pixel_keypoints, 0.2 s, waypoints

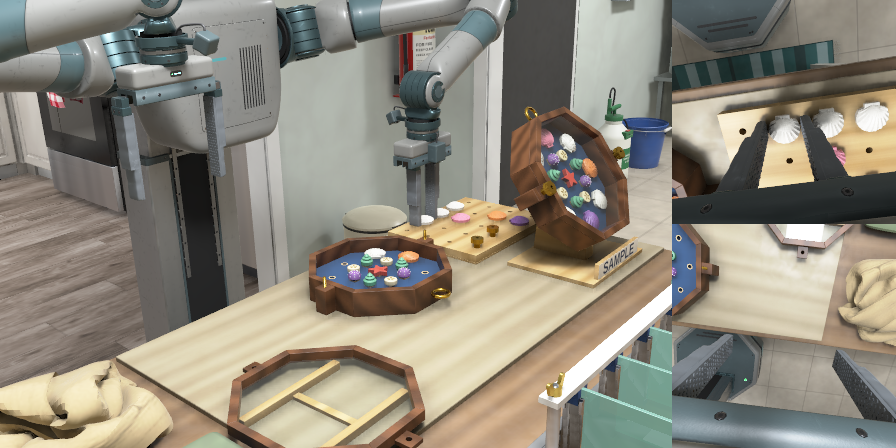R -225 -65 1085, 5 94 34, -69 28 -66, 128. L 179 -16 1549, 5 94 34, 69 -28 66, 42. Base. Camera 566, -5 -94 -34

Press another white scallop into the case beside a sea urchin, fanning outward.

R333307499384415499299451499 L585402500593482497578492503 B500500500
